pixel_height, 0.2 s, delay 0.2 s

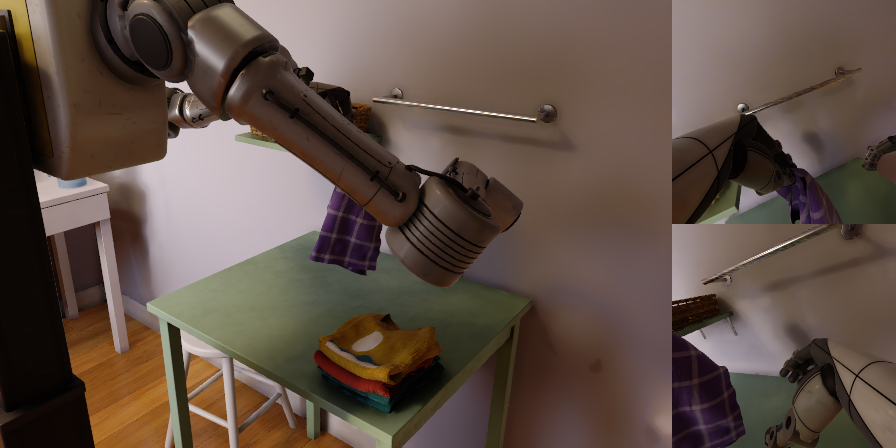R 199 434 1096, -61 64 48, 58 -6 81, 70, tips 12 8 134, 25 94 135, 6 94 135, -11 94 131. L 27 269 1208, 39 92 -3, -63 24 -74, 0, tips 18 -45 135, 26 -56 136, 6 -54 137, -11 -51 131. Base. Camera 662, 0 36 93, 100 0 0

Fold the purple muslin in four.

R430226228t500500500i500500500m500500500r500500500 L347135393500500500500t504468485i494520491m499512494 B500500500
